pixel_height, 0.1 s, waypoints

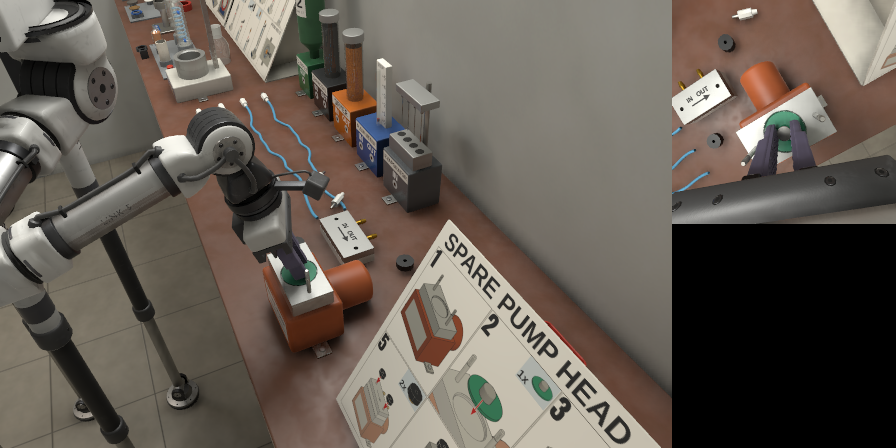R -83 546 541, 31 95 3, 9 1 -100, 16. Base. Camera 662, -4 66 75, 100 5 0

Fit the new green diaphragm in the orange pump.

R297263117500499500513 B500500500
